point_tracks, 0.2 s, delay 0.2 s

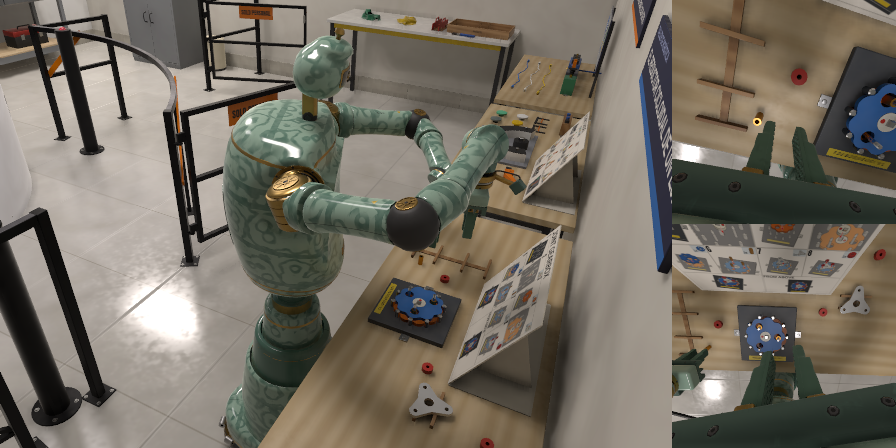R 299 12 1149, -3 84 55, -18 53 -83, 22. L 290 50 1492, -3 84 55, -40 49 -78, 22. Base. Camera 968, 4 -84 -54
0: (476.1, 182.0, 1.083)
1: (466.0, 223.5, 1.166)
2: (466.6, 233.4, 1.131)
10: (438.9, 205.3, 1.427)
11: (431.3, 243.7, 1.476)
12: (434.7, 236.4, 1.508)
base: (0.000, 0.000, 0.000)

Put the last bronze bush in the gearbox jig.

10: (438.8, 205.3, 1.427)
11: (431.2, 243.7, 1.476)
12: (434.7, 236.4, 1.509)
base: (0.000, -0.008, 0.039)
